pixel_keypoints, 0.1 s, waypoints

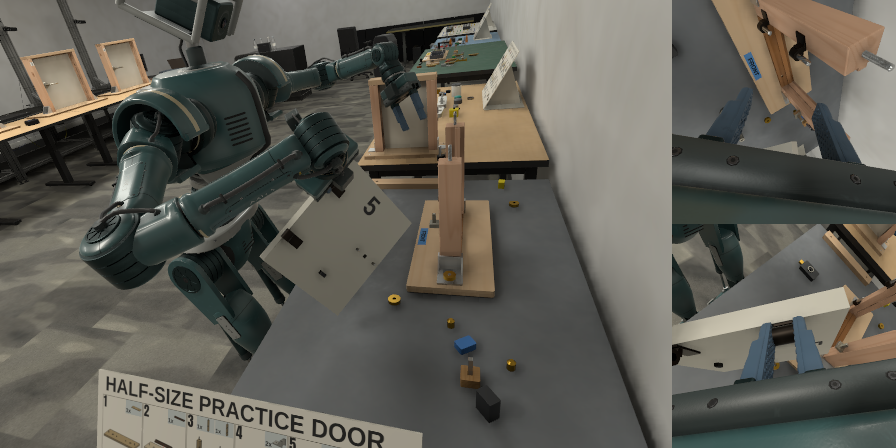R -10 -81 758, 5 16 99, 63 -77 10, 20. L 219 -292 1136, 38 92 -3, 51 -24 -83, 62. Base. Camera 1378, -14 -87 -48

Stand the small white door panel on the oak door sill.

R496398532495430530501417527 L560286479584335477563355476 B500500500
